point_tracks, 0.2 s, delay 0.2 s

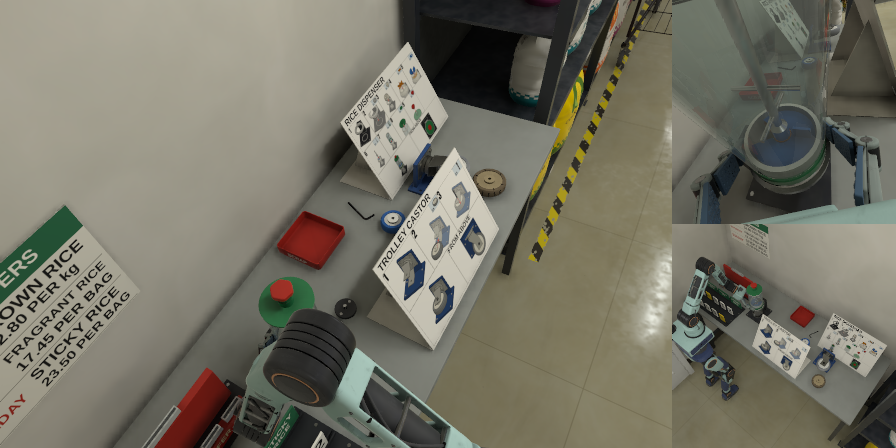R -80 258 1141, 22 -33 92, 98 5 -21, 112. Base. Camera 2046, -13 -61 -78
0: (284.0, 366.6, 1.031)
1: (272.9, 332.7, 1.155)
2: (328.1, 338.4, 1.128)
base: (0.000, 0.000, 0.000)

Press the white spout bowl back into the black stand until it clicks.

0: (283.8, 366.3, 1.029)
1: (275.1, 332.6, 1.152)
2: (325.5, 337.8, 1.127)
